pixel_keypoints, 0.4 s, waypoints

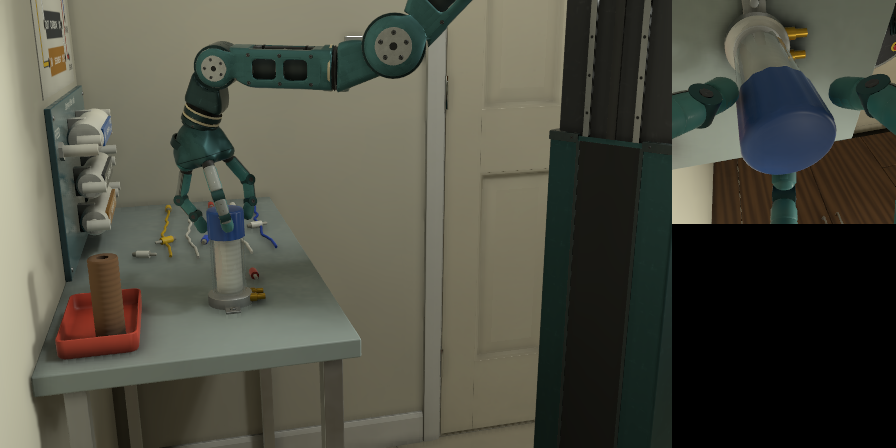R -178 -8 1173, 27 94 19, 92 -19 -35, 66, tips 0 -42 152, 36 21 152, -36 21 152. Base. Camera 440, -2 -96 -27

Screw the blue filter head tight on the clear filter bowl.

R366385500371499497407486502t500510500i491495500m509495500 B500500500
